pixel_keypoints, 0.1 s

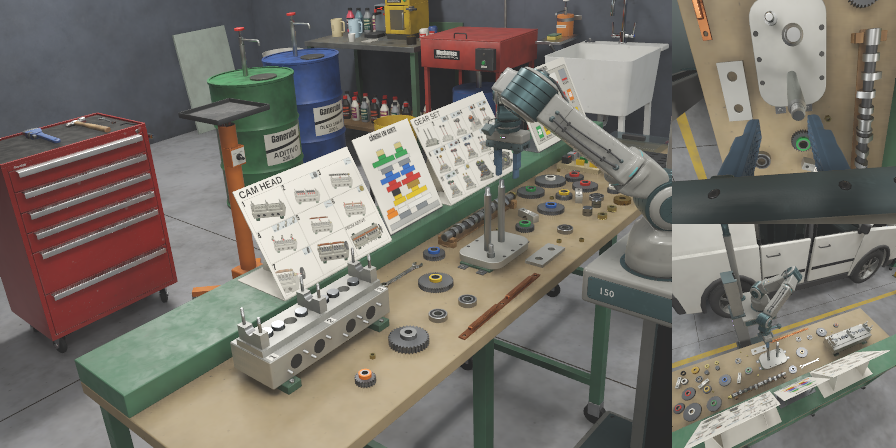R 476 -144 1899, 9 92 39, -72 -21 66, 43. Base. Camera 906, -9 -91 -40

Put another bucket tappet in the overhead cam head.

R685362521695426521675421520 B500500500
